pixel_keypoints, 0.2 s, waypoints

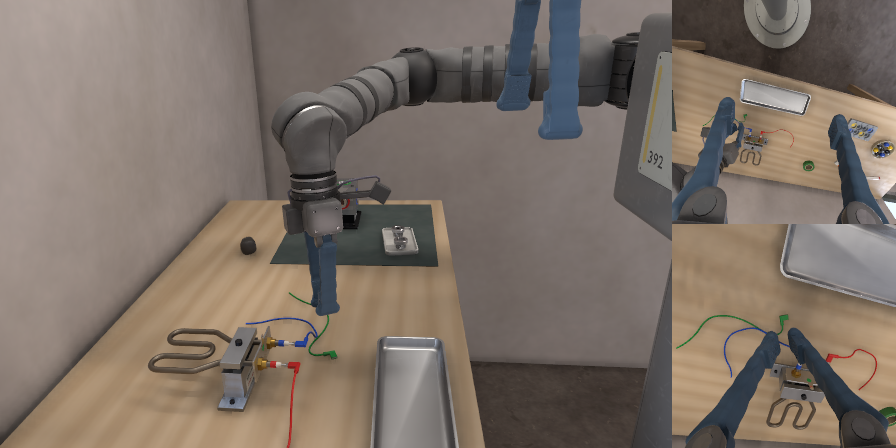R -16 114 755, 8 95 31, 29 27 -92, 12. L 192 -109 500, 5 92 38, -3 38 -92, 124. Camera 1322, -5 -93 -38

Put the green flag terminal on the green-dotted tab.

R481528515484634513491648513 L709134500
